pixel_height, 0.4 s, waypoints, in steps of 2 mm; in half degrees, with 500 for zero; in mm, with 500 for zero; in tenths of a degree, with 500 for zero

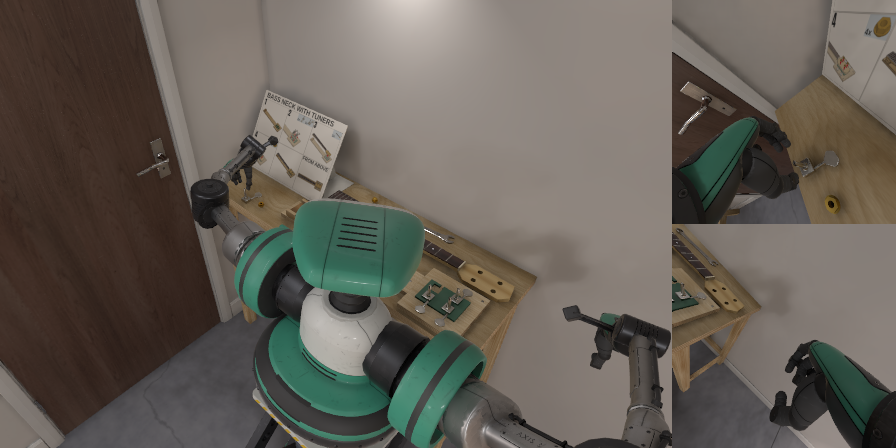R 536 821 545, 0 100 0, 50 0 87, 18, tips 17 24 106, 17 70 108, 7 43 74, -10 41 66, -21 39 59. L -331 951 1321, -1 100 -1, 76 0 -65, 39, tips 15 -20 124, 24 -74 126, 6 -74 125, -10 -40 66, -21 -39 59. Base. Camera 1890, 0 65 76, 100 0 0

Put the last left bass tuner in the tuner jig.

R595351534500500500501t500500500i501500500m500500500r500500500l500500500 L245196439501500500499t500500499m500500500r500500500l500500501 B500500500
